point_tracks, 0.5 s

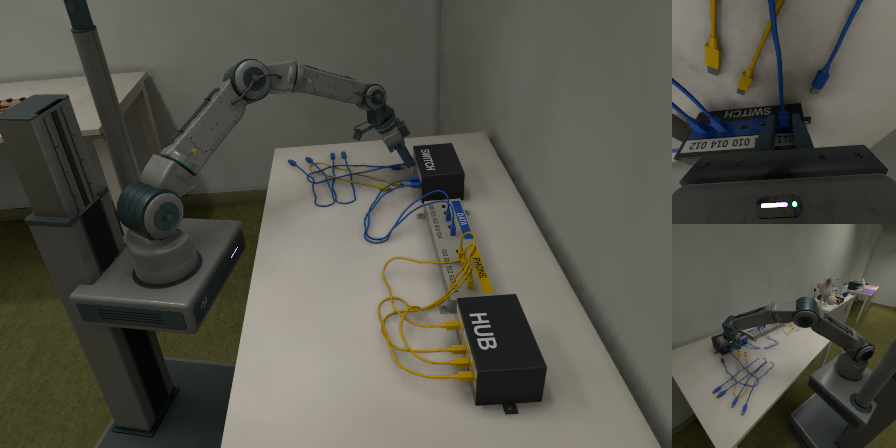R 210 -182 1670, 53 72 45, 1 -53 85, 23. Base. Camera 816, -8 -84 -54
0: (387.5, 126.6, 1.616)
1: (408.5, 163.1, 1.652)
2: (407.1, 156.5, 1.688)
base: (0.000, 0.000, 0.000)

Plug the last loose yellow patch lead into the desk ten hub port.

0: (381.1, 111.2, 1.586)
1: (402.7, 148.8, 1.621)
2: (401.5, 142.5, 1.657)
